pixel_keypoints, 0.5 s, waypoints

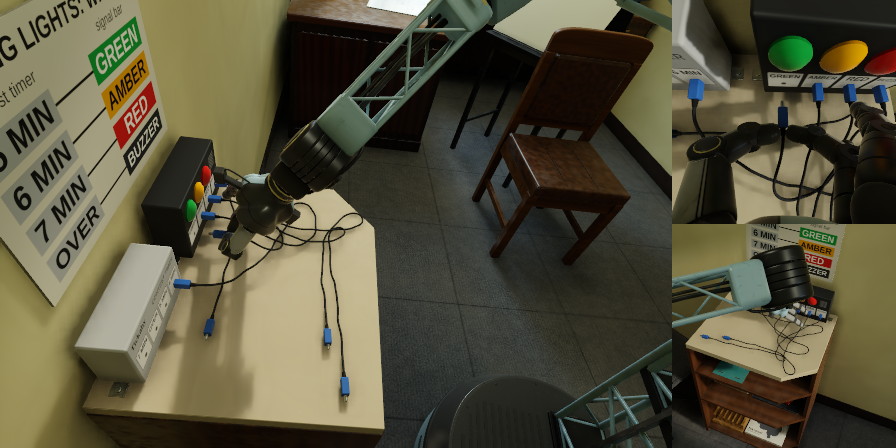R -211 20 755, -65 44 62, 10 -76 65, 5, tips 0 -17 158, 30 95 176, 0 12 160, -30 95 176. Camera 628, 11 -69 -71

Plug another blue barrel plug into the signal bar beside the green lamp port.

R416476509383522511387511506t500505498i500500500m500492496r500499500
